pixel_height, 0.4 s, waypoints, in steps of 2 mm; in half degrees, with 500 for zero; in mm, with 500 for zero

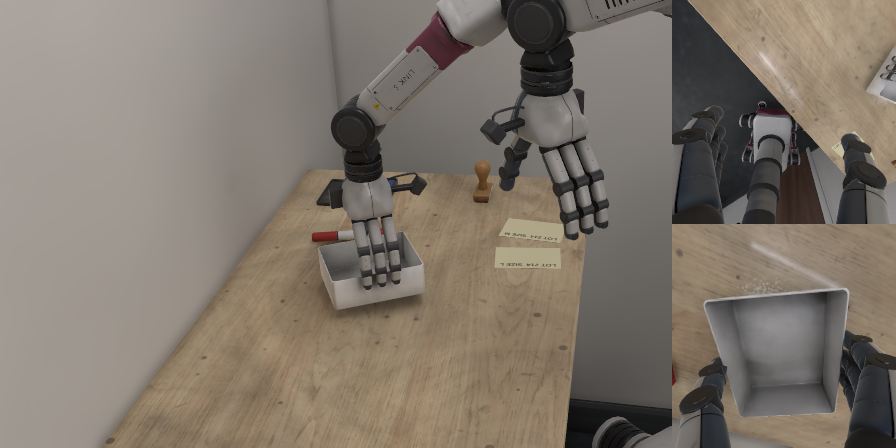R -12 721 1259, 0 100 0, 20 0 -98, 122, tips 0 -74 145, 23 66 147, 0 66 147, -23 66 147. L 213 512 1001, 0 100 0, -48 0 88, 126, tips 0 76 145, 23 -74 147, 0 -74 147, -23 -74 147. Camera 1651, -4 46 89, 100 10 0

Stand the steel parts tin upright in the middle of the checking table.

R364264477500500500485t500514504i500493501m500493501r500493501 L544199569
